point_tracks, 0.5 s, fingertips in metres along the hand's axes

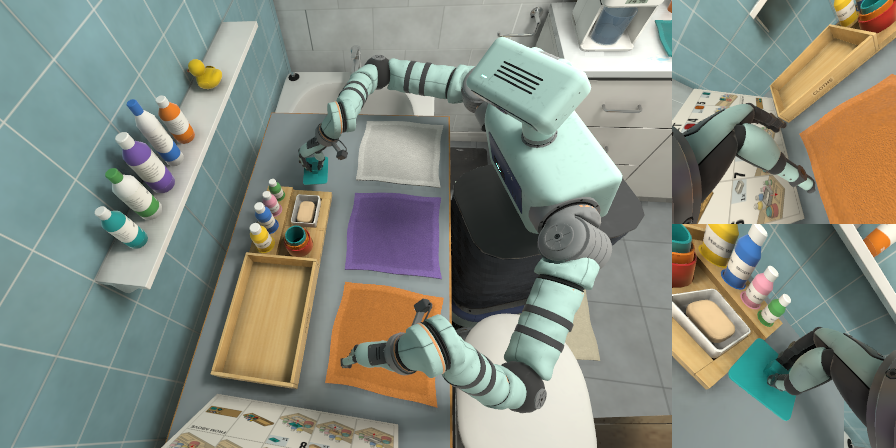R -64 -165 1034, 11 49 87, -99 2 12, 11, tips 13 26 105, 18 49 106, 4 50 105. L 71 266 701, 11 49 86, 99 -8 -8, 78, tips 12 7 104, 17 -82 106, 3 -85 105. Base. Camera 1693, -11 -49 -86
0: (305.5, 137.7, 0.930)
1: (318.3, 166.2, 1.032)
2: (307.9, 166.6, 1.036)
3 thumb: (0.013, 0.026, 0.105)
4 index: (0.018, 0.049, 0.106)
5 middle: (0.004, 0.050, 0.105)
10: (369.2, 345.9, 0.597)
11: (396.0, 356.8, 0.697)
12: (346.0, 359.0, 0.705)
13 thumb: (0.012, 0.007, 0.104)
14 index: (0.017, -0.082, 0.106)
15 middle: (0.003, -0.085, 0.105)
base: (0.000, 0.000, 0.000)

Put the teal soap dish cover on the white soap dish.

0: (297.1, 160.7, 0.899)
1: (309.1, 188.0, 1.002)
2: (302.2, 187.8, 1.005)
3 thumb: (0.016, 0.046, 0.098)
4 index: (0.017, 0.035, 0.101)
5 middle: (0.004, 0.043, 0.102)
10: (369.2, 346.2, 0.597)
11: (396.0, 357.0, 0.696)
12: (346.0, 359.1, 0.705)
13 thumb: (0.012, 0.006, 0.105)
14 index: (0.018, -0.086, 0.105)
15 middle: (0.003, -0.086, 0.105)
